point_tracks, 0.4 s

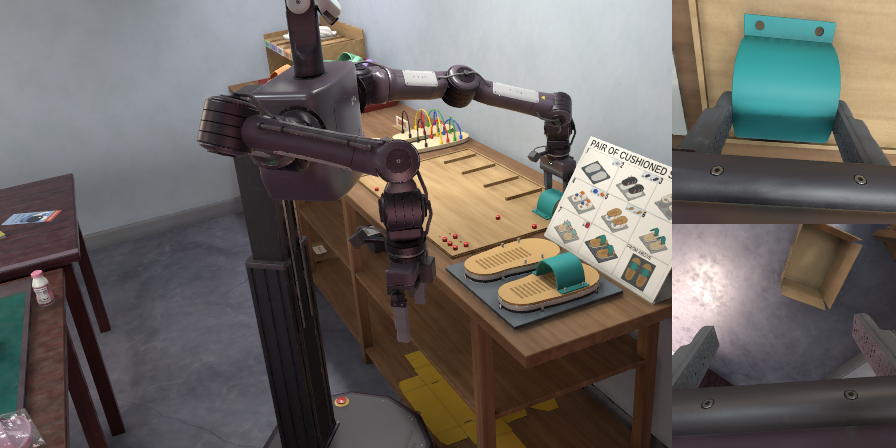R 134 161 1251, 12 90 42, 33 -44 84, 110. L 655 -86 2110, 12 90 42, -34 -36 87, 75. Base. Camera 953, -13 -90 -42
0: (405.8, 254.4, 1.200)
1: (401.9, 335.6, 1.197)
2: (419.9, 295.1, 1.305)
10: (556.8, 155.9, 2.059)
11: (546.6, 188.8, 2.151)
12: (566.4, 199.3, 2.068)
base: (0.000, 0.000, 0.000)

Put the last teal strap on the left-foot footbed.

0: (405.4, 254.1, 1.200)
1: (401.6, 335.3, 1.197)
2: (419.6, 294.8, 1.305)
10: (539.7, 145.2, 2.033)
11: (532.9, 178.6, 2.125)
12: (547.0, 189.5, 2.042)
